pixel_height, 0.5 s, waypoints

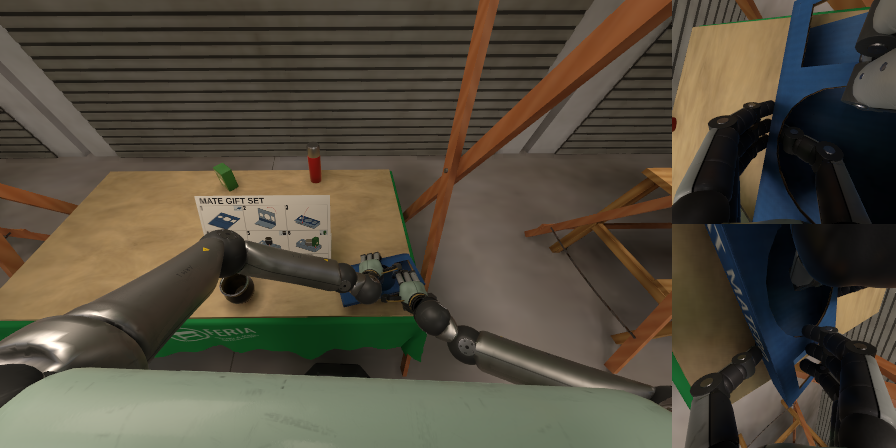R 221 723 301, -2 76 65, -6 -65 75, 49, tips 0 -34 144, 23 29 146, 0 33 146, -23 26 146. L 142 735 383, 26 70 67, 31 59 -74, 0, tips 0 -5 139, 23 -17 148, 0 -19 147, -23 -21 147. Base. Head 2 52. Camera 759, 0 79 61, 100 0 0

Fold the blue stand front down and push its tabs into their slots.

R401291037492501501488t500509499i500500500m500497500r500500500 L377267023498503499500t500491494i500519492m500516494r500515495 B500500500
